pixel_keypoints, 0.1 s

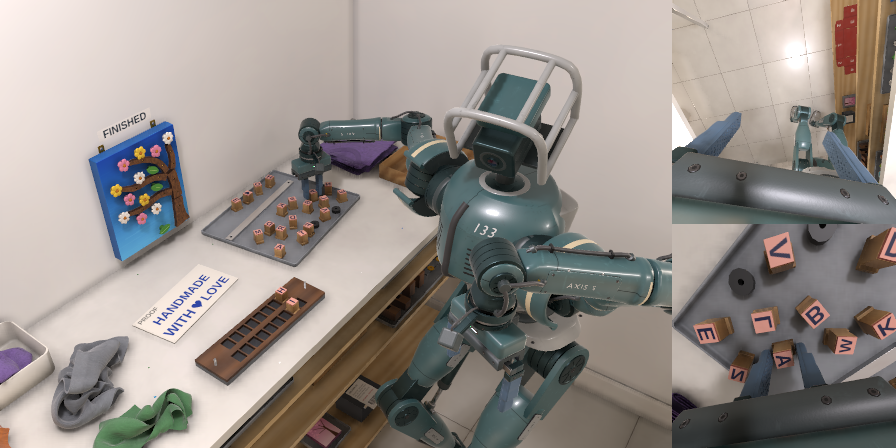R -71 -95 1995, 1 81 59, -85 32 -42, 33. L 213 224 984, 1 81 59, -48 -51 71, 110. Base. Camera 1927, -1 -81 -59

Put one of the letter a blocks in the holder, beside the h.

R474401500480450498471455502 L650635500 B500500500
